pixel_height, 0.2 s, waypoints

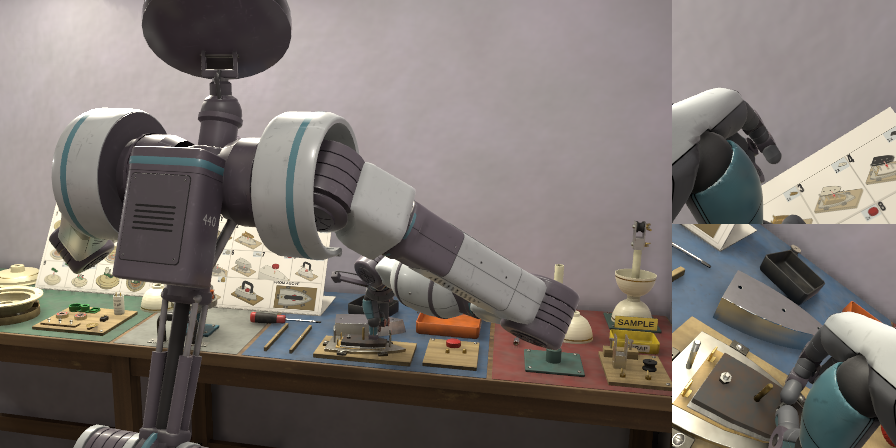R 102 636 1699, 0 100 -1, 23 1 97, 0, tips 24 45 133, 27 70 135, 9 55 84. L -215 335 2042, 9 93 35, -24 36 -90, 39, tips 22 -17 145, 22 -99 147, 9 -54 92. Base. Camera 677, 0 20 98, 100 0 0

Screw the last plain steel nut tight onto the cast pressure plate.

R375338039t501503499i501497499m500500500 L261197343500500500501t500500501i500501500m500500500 B500500500
